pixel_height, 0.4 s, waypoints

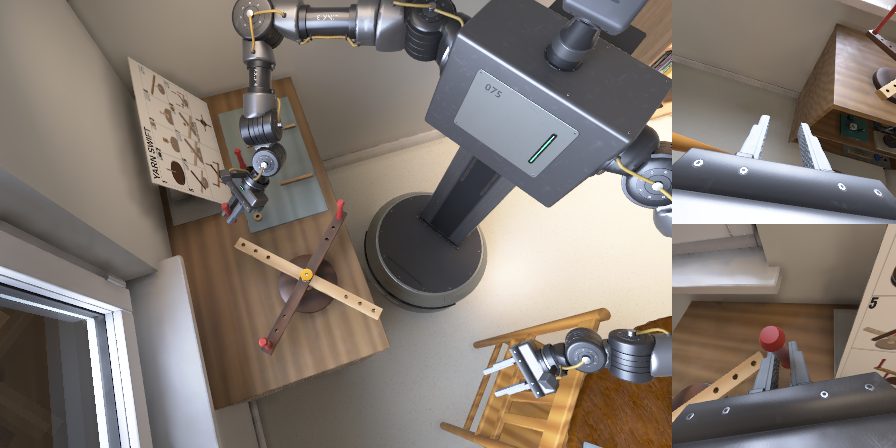R -266 990 415, -58 68 -45, -61 0 79, 15. L 395 992 1, -68 67 -29, -40 0 92, 41. Base. Camera 1142, 2 93 37, 100 -2 0

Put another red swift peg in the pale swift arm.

R232224161500500500485 L494380151500500500500 B500500500
